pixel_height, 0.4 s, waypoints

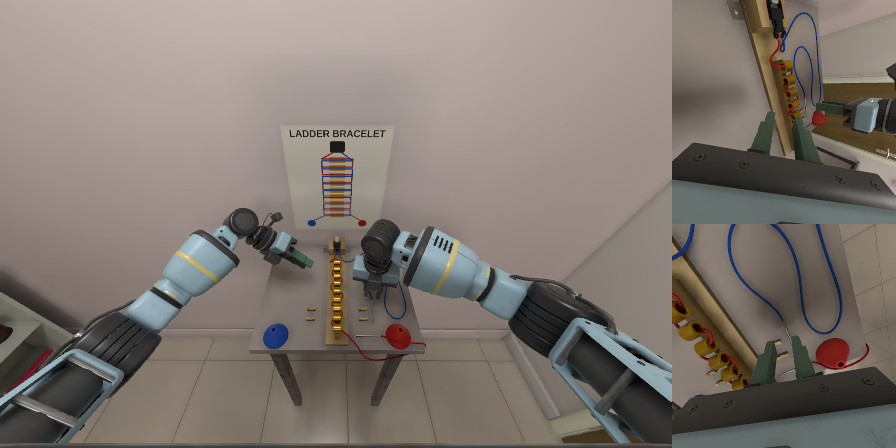R 103 553 357, 2 100 0, 97 -2 -24, 22. L -89 504 422, 71 70 -1, 63 -64 -43, 25. Base. Head 0 40. Camera 621, 0 64 77, 100 0 0

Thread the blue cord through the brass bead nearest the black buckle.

R373288067500480500500 L305256119521520500500
